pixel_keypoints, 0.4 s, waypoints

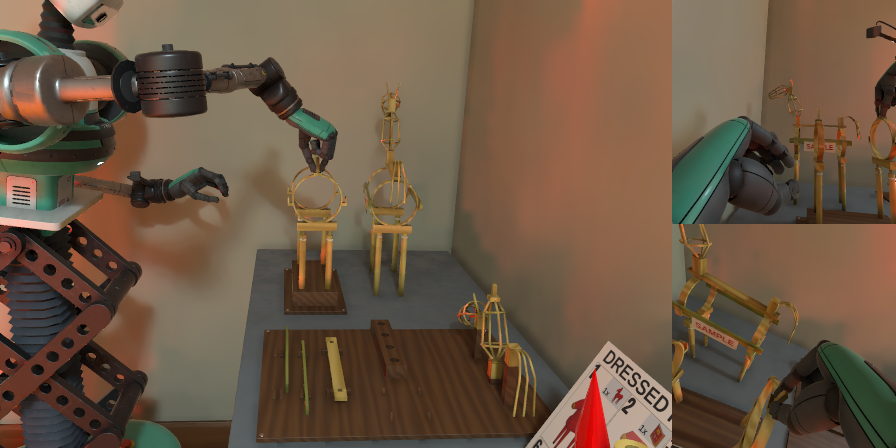R -37 -125 1252, 0 89 46, 100 -1 1, 0, tips 15 36 125, 17 53 125, 6 44 63, -10 42 57, -21 38 54. L -303 -77 1493, 82 48 -32, -56 80 -22, 13, tips 15 -33 124, 21 -61 125, 4 -61 125, -12 -62 122, -28 -63 109. Base. Camera 524, 4 -96 -26

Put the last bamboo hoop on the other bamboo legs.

R482340502t501508498i502490496m500500500r501499500l501500500 L348423501377464500387445501t500500500i500500500m500500499r500501500 B500500500
